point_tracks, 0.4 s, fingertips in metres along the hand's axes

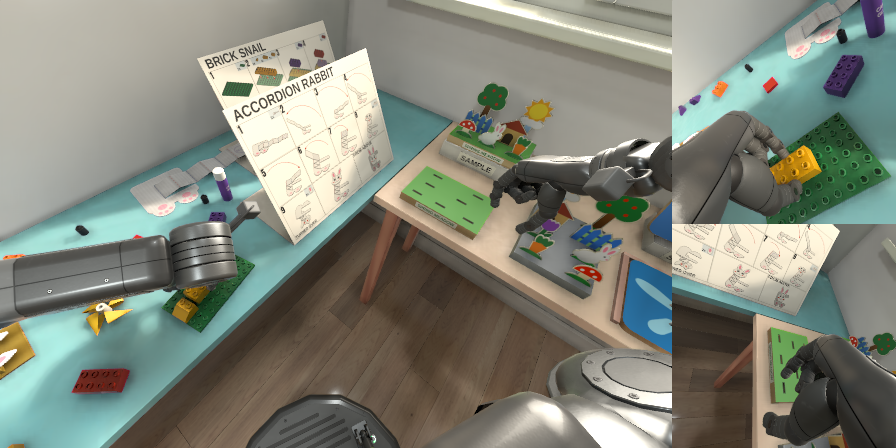R 295 -18 464, -6 62 78, -39 -73 56, 28, tips 15 17 124, 15 76 125, 6 44 74, -10 40 66, -21 39 60. L -257 108 519, -6 62 78, 89 39 -25, 15, tips 16 -26 124, 16 -67 125, 6 -45 63, -10 -43 56, -22 -42 51. Base. Camera 1269, 6 -62 -78
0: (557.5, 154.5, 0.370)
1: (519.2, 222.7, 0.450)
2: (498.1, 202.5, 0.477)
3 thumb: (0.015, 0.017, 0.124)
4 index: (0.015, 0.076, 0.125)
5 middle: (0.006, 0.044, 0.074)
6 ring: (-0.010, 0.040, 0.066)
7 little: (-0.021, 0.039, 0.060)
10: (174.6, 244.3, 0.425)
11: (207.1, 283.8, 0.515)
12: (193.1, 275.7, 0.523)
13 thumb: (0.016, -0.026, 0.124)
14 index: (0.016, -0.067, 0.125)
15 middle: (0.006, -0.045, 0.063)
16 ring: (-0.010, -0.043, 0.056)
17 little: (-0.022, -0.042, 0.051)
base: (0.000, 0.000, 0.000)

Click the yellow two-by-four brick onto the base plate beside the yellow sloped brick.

0: (557.4, 154.4, 0.370)
1: (519.1, 222.7, 0.450)
2: (498.0, 202.4, 0.477)
3 thumb: (0.016, 0.017, 0.124)
4 index: (0.015, 0.077, 0.125)
10: (173.9, 245.8, 0.425)
11: (203.5, 283.3, 0.516)
12: (195.5, 278.6, 0.521)
13 thumb: (0.018, -0.042, 0.120)
14 index: (0.018, -0.051, 0.120)
15 middle: (0.006, -0.044, 0.064)
17 little: (-0.021, -0.041, 0.051)
